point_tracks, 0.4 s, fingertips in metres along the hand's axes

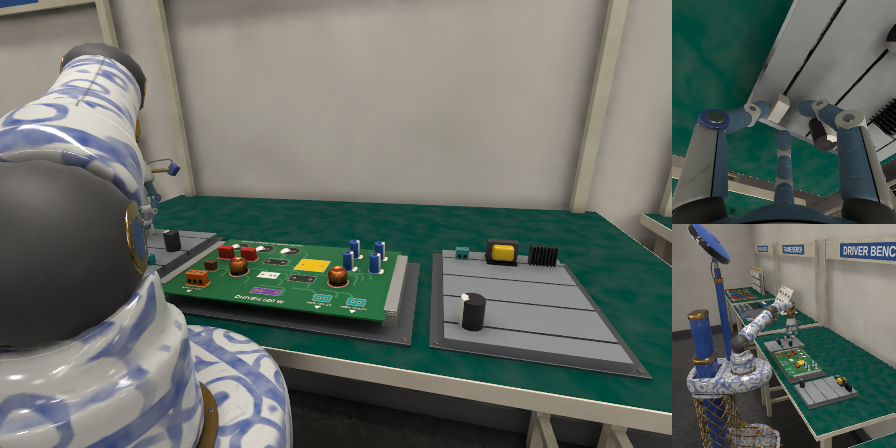R -454 -6 819, 3 95 32, -26 32 -91, 39, tips 0 -28 146, 24 14 146, -24 14 146. Base. Camera 299, -4 -94 -33
0: (129.3, 169.2, 0.780)
1: (150.2, 216.5, 0.846)
2: (130.8, 224.4, 0.792)
3 thumb: (0.000, -0.028, 0.146)
4 index: (0.024, 0.014, 0.146)
5 middle: (-0.024, 0.014, 0.146)
base: (0.000, 0.000, 0.000)

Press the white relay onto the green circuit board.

0: (131.0, 174.6, 0.785)
1: (150.3, 221.7, 0.847)
2: (133.9, 228.7, 0.801)
3 thumb: (0.000, -0.024, 0.146)
4 index: (0.020, 0.012, 0.146)
5 middle: (-0.020, 0.012, 0.146)
